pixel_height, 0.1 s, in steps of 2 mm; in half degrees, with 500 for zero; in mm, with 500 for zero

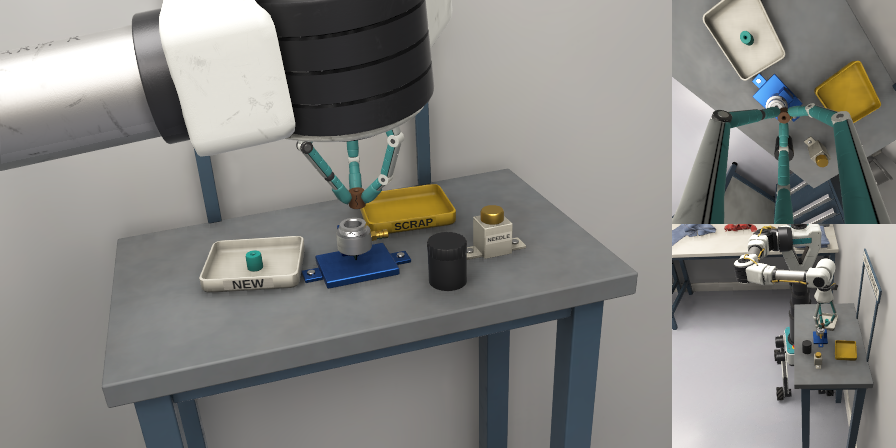R -8 346 768, 0 100 0, 87 0 49, 14, tips 0 -13 199, 11 6 199, -12 7 199. Camera 1294, -4 45 89, 100 9 0

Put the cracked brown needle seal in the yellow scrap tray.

R377170476500500500486t500514495i482489493m519489492
